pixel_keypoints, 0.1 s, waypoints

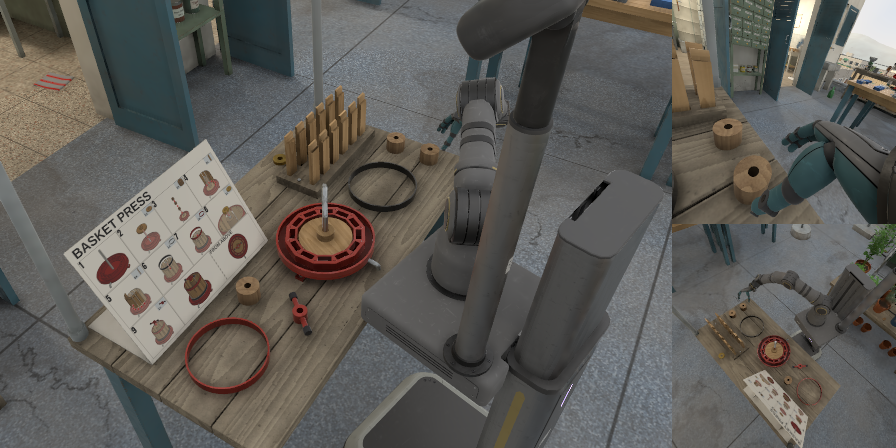R 303 -245 1710, -50 61 62, 3 -70 71, 74, tips 12 -4 105, 18 82 106, 3 82 106. Base. Camera 1108, 0 -71 -70

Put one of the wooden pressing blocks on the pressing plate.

R626335510601394512599366508t500502500i500499500m500499500 B500501500
